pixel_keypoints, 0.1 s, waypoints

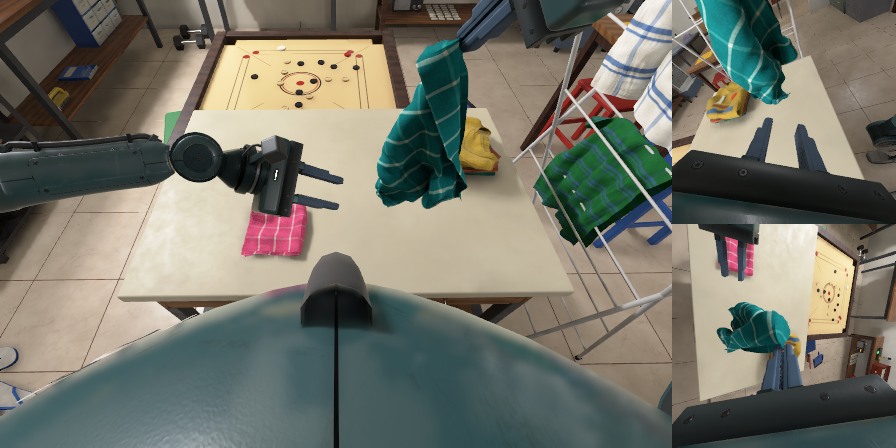R 145 -200 327, -21 3 98, -29 -96 -3, 2. L -6 -52 509, 85 17 49, -17 98 -5, 32. Base. Head 0 55. Camera 1352, 0 -57 -82

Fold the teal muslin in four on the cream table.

R747099502639234501632198501 L441436461503481502512436476 B500500500 E497497
